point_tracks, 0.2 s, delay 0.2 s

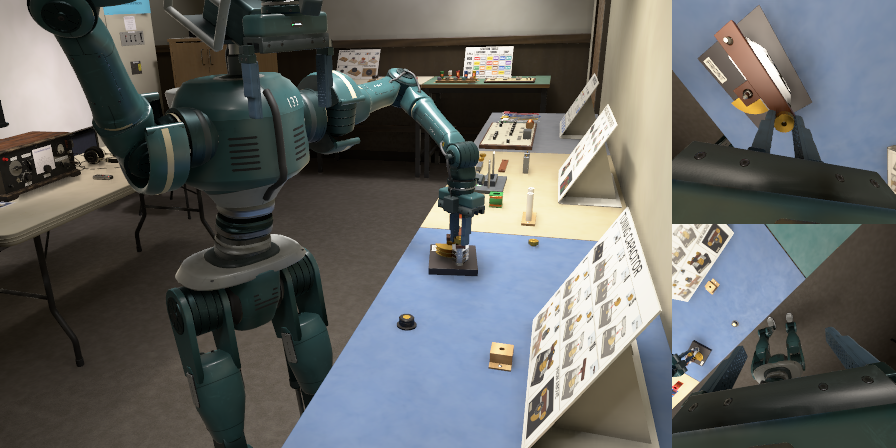R -63 -169 839, 4 94 34, -76 25 -60, 110. L 305 35 1464, 4 94 33, 57 25 -78, 25. Base. Camera 631, -4 -94 -34
0: (284.3, 13.0, 0.799)
1: (326.0, 97.3, 0.878)
2: (251.6, 109.3, 0.801)
10: (460.4, 190.6, 1.425)
11: (465.5, 239.9, 1.447)
12: (452.2, 235.0, 1.482)
base: (0.000, 0.000, 0.000)

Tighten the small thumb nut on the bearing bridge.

0: (284.9, 13.1, 0.799)
1: (326.4, 97.5, 0.878)
2: (252.1, 109.4, 0.801)
10: (460.2, 191.7, 1.427)
11: (460.9, 239.8, 1.457)
12: (456.6, 237.3, 1.475)
